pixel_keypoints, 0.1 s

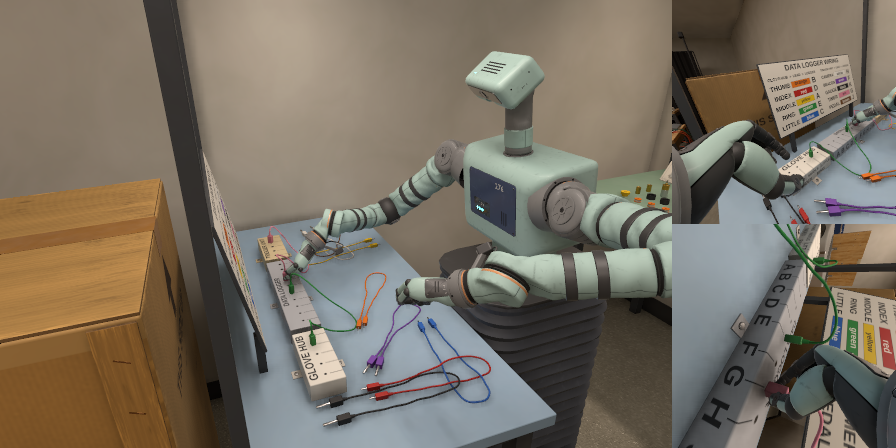R -142 150 1305, -66 59 47, -26 41 -88, 2, tips 11 29 103, 13 49 105, 6 37 52. L 142 146 843, -16 47 87, 99 13 11, 14, tips 13 -20 104, 13 -58 105, 5 -36 62. Base. Camera 1535, -5 -91 -40

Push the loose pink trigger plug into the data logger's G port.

R476540499451572496450576502t506532483i507467480m500500500 L594578501583614501563611500t500500500i500500500m500500500 B500500500
